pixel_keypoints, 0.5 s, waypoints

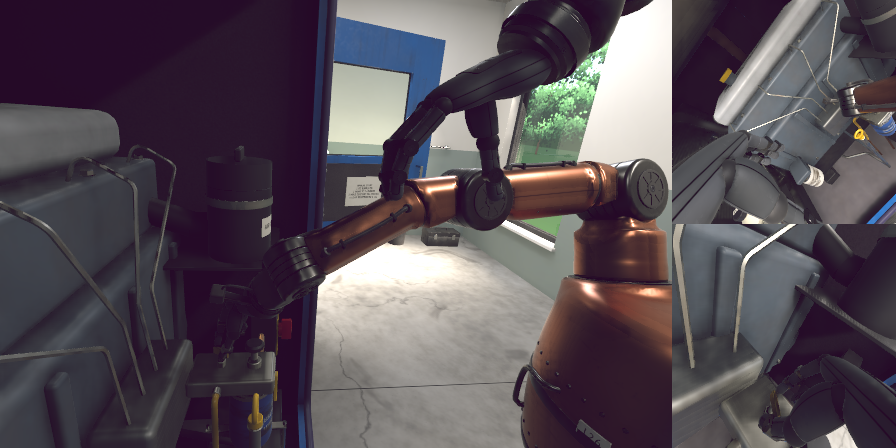R -191 203 585, -40 91 5, -44 -25 86, 17, tips 12 19 104, 13 60 106, 5 37 62, -9 34 56. L 95 -32 309, -7 95 29, 99 3 15, 81, tips 13 10 103, 18 -89 104, 3 -89 105, -11 -90 102. Camera 1371, 8 -95 -29

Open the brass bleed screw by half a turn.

R414591503387696506383680498t501505501i500494500m500500500r500500499 L631220500
